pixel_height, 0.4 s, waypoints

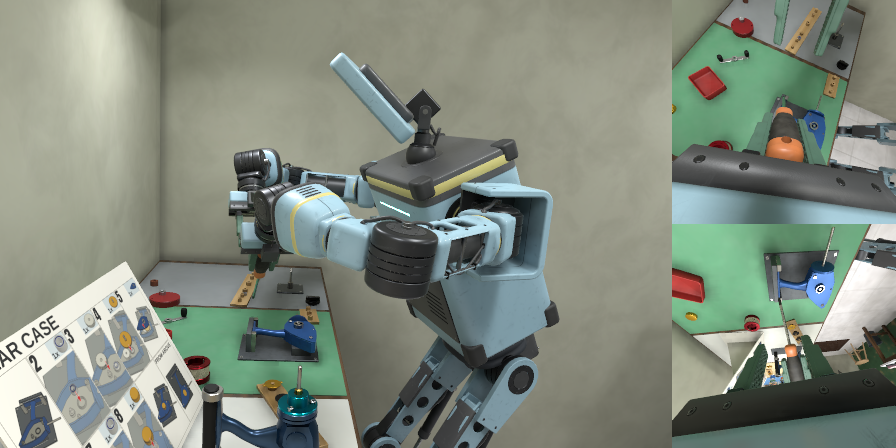R -175 294 1198, 15 83 -54, 96 1 28, 48. L -139 317 1085, -20 76 62, 96 1 29, 32. Base. Camera 540, 1 19 98, 100 -7 0

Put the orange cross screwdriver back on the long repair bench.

R257257227500499499500 L260263223500500500468 B500500500
